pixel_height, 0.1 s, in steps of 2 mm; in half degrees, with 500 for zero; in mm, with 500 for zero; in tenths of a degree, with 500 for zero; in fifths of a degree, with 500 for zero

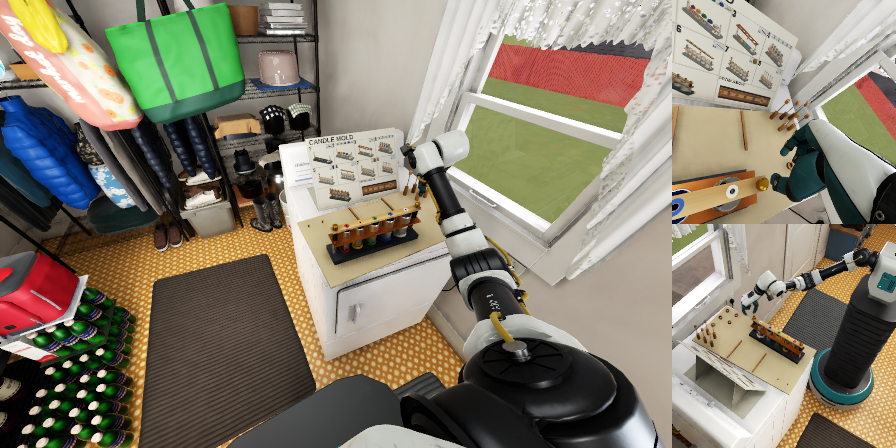R 300 434 642, 1 100 0, 24 0 97, 17, tips 15 25 124, 15 69 125, 6 44 74, -10 40 66, -22 39 60. Base. Head -26 43. Camera 1556, 1 69 73, 100 -2 0

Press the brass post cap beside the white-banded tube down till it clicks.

R420191555500501500501t500500500i500500500m500500500r500500500l500500500 B500500500
